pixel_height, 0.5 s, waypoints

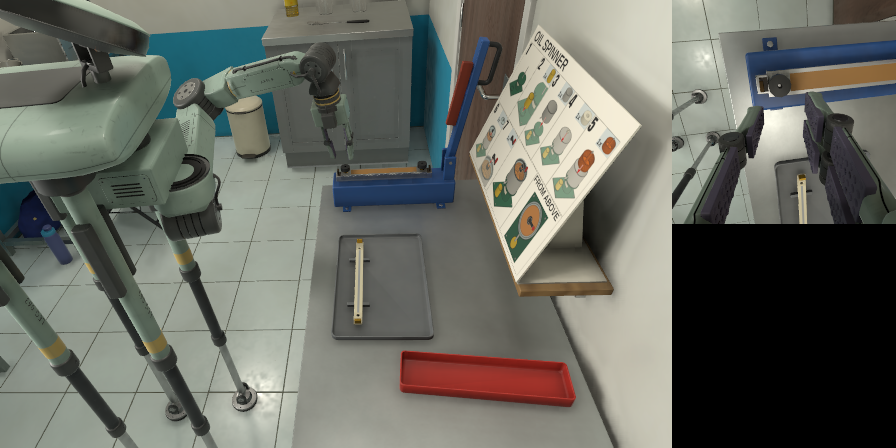R -34 604 1040, 14 99 9, 98 -13 -13, 35. Base. Camera 778, -5 63 77, 100 8 0

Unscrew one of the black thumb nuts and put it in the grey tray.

R343155147493536518500 B500500500
